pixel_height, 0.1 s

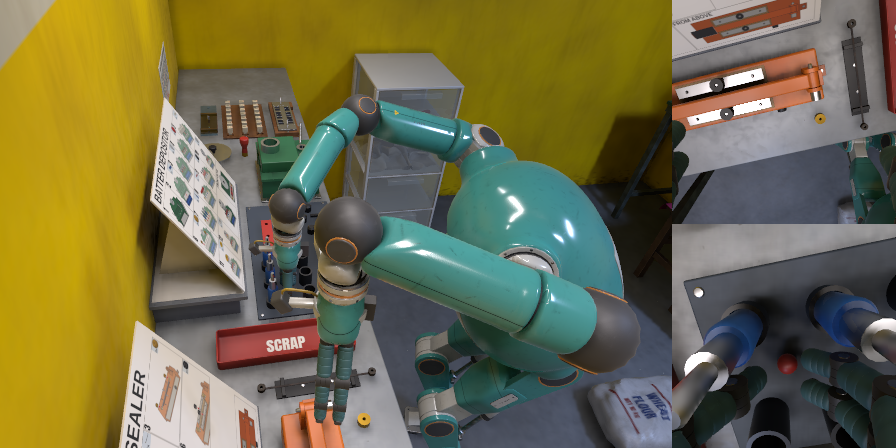R -58 828 782, 1 100 1, -7 -1 100, 22, tips 0 -20 146, 12 20 147, -12 19 147. L 35 561 392, 0 100 0, 8 0 100, 126, tips 0 75 145, 12 -74 147, -12 -74 147. Base. Camera 862, 4 63 78, 100 -7 0

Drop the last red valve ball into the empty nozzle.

R287289021500500500500t500500500i500500500m500500500 L333361301 B500500500
